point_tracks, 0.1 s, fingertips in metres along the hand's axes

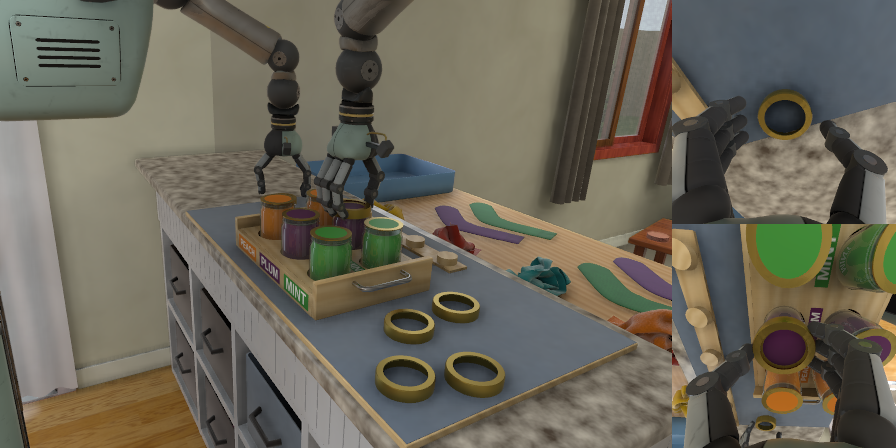R 28 -37 922, -4 94 34, -78 18 -60, 66, tips 0 -42 145, 23 35 147, 0 42 146, -23 35 146. L -132 -90 1272, -4 94 33, -99 0 -13, 86, tips 0 52 145, 23 -51 147, 0 -51 147, -23 -51 146. Camera 399, 4 -94 -34
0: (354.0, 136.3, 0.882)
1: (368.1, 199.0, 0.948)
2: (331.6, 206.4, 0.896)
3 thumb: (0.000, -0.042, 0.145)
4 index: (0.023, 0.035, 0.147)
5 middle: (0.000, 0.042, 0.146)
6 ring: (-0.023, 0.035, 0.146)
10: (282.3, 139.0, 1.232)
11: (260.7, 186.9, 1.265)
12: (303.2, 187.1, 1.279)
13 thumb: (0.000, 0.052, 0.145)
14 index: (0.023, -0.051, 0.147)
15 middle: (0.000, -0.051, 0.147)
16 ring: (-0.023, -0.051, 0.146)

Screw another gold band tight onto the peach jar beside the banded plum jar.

0: (353.7, 138.4, 0.883)
1: (369.3, 204.2, 0.930)
2: (330.6, 204.7, 0.917)
3 thumb: (0.000, -0.022, 0.141)
4 index: (0.023, 0.024, 0.145)
5 middle: (0.000, 0.027, 0.145)
6 ring: (-0.023, 0.024, 0.144)
10: (282.4, 138.9, 1.232)
11: (260.6, 186.7, 1.265)
12: (303.5, 187.0, 1.278)
13 thumb: (0.000, 0.053, 0.145)
